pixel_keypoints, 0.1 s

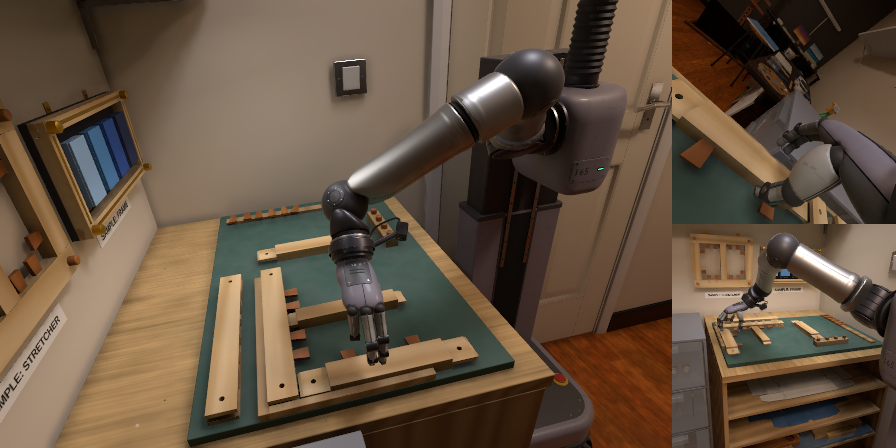R 51 163 511, 10 95 29, 7 29 -96, 49, tips 13 9 105, 20 70 106, 5 70 105, -9 34 55. Base. Camera 449, -8 -88 -46

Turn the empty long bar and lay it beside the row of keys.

R486545526500637531483683536t500498500m500502500r500500499
